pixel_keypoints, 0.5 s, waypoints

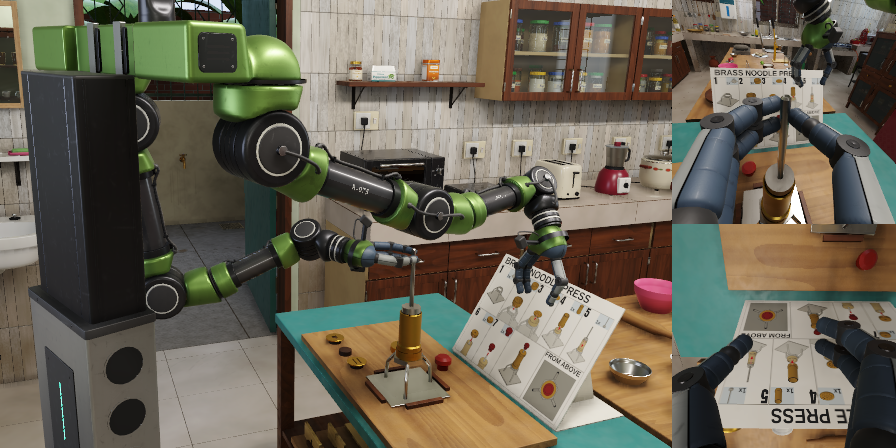R 444 152 1423, -13 97 20, -46 -24 86, 61, tips 0 -40 145, 12 39 146, -12 38 146. L 167 76 1448, 98 10 18, 15 25 -96, 5, tips 0 12 145, 12 -10 146, -12 -9 147. Base. Camera 774, 2 -97 -25

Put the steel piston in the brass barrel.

R710523500713611498685591502t500499500i500500500m500500500 L520568508573577510571573506t500489495i500508496m500513494 B500500500
